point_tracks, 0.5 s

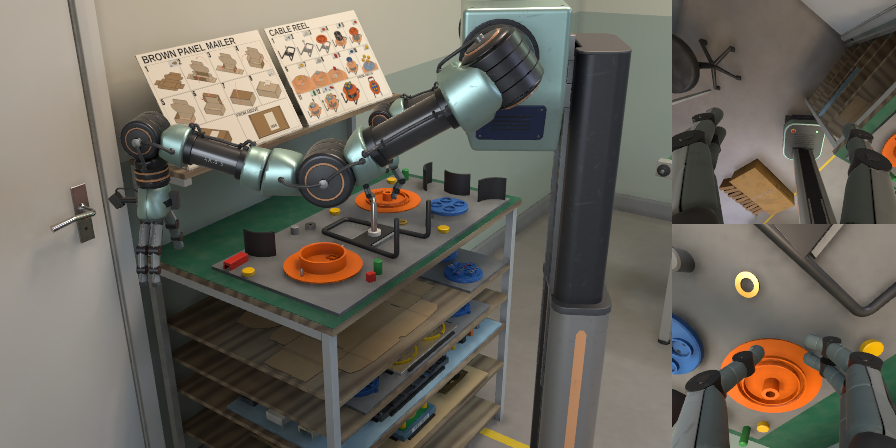R 137 -84 2137, 4 88 48, -99 8 -7, 43, tips 0 -31 146, 12 30 146, -12 29 147. L -312 64 1347, 4 92 40, 15 -40 91, 126, tips 0 75 145, 12 -74 147, -12 -74 147. Base. Camera 853, -4 -92 -40
0: (382.1, 155.8, 2.080)
1: (393.1, 193.2, 2.139)
2: (371.5, 194.8, 2.135)
3: (0.000, -0.031, 0.146)
4: (0.012, 0.030, 0.146)
5: (-0.012, 0.029, 0.147)
10: (154.6, 197.0, 1.300)
11: (177.1, 241.5, 1.413)
12: (148.4, 276.9, 1.281)
13: (0.000, 0.075, 0.145)
14: (0.012, -0.074, 0.147)
15: (-0.012, -0.074, 0.147)
base: (0.000, 0.000, 0.000)

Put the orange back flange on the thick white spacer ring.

0: (384.8, 143.9, 2.172)
1: (397.4, 180.5, 2.225)
2: (377.4, 178.5, 2.248)
10: (154.5, 197.1, 1.300)
11: (177.1, 241.6, 1.413)
12: (148.4, 277.0, 1.281)
